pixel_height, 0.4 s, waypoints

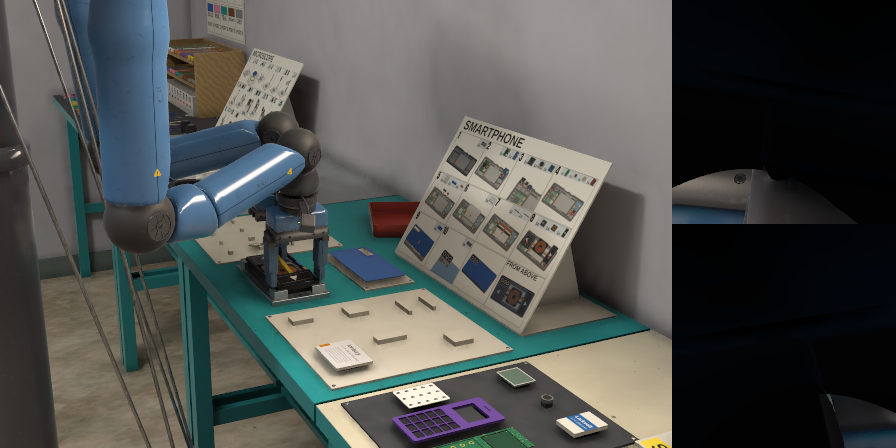R -70 547 1416, -4 100 8, 91 0 41, 78. L -107 536 1499, -3 100 6, -91 0 -40, 6. Base. Camera 585, 0 31 95, 100 0 0

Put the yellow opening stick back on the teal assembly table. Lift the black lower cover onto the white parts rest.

R295273038500500500494 L276251049501500499494 B500500500
